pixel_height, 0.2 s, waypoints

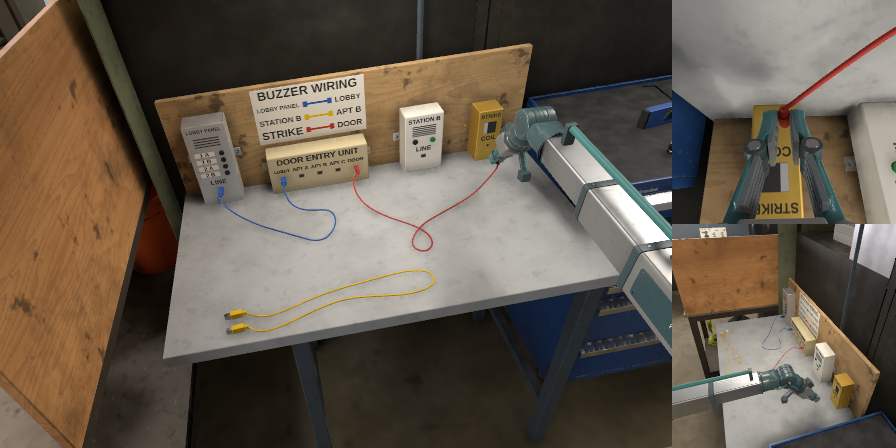R 371 755 1106, -12 79 60, -98 0 -19, 11. Base. Camera 824, -6 65 76, 100 9 0

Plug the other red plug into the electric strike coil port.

R499156063500504500489 B500500500
